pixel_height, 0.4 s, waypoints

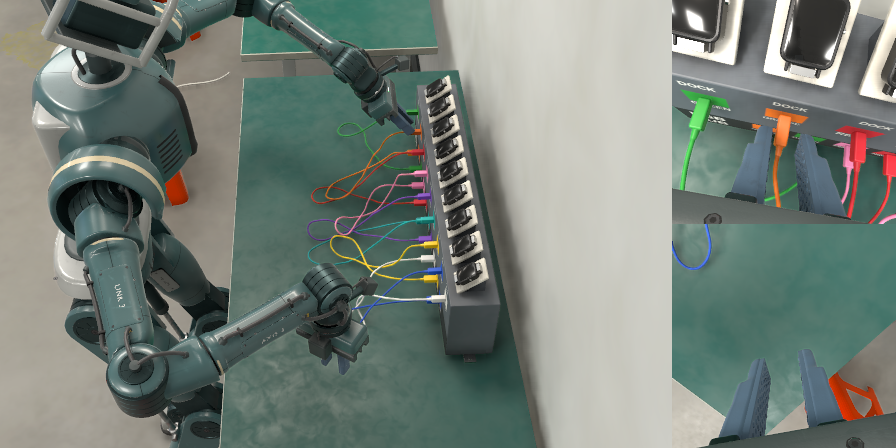R -31 1253 885, 3 100 6, 85 0 -53, 24. L 128 1295 1547, 60 80 2, 3 0 -100, 20. Base. Camera 1427, -2 72 69, 100 2 0

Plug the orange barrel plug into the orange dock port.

R334361174 L385117168500500500543 B500500500
